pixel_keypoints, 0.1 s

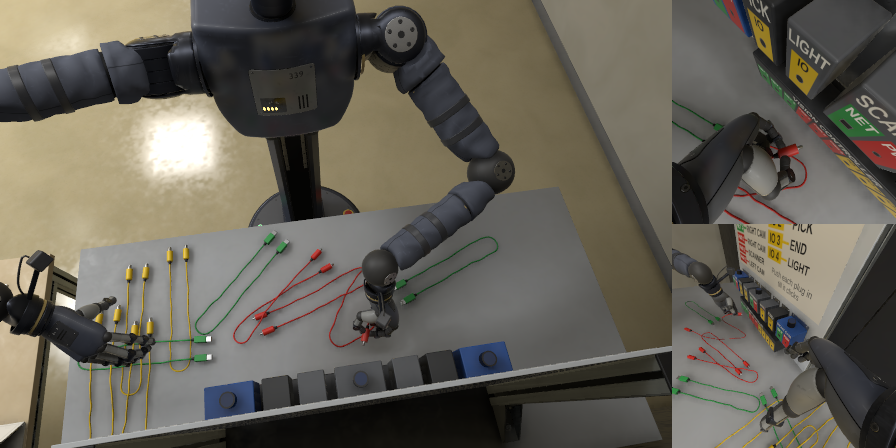R -390 185 804, 32 5 95, 73 63 -28, 96, tips 15 -12 123, 21 106 124, 4 106 125, -13 107 122, -28 104 102. L 65 254 994, -56 59 58, -83 -39 -40, 3, tips 18 -34 106, 18 -58 108, 6 -45 63, -10 -42 56, -22 -42 51. Base. Camera 1108, 1 -41 -91

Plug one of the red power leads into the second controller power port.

R236663500 L555624511522666506527667504t501489495i502512494m500501500r500501501l500500500
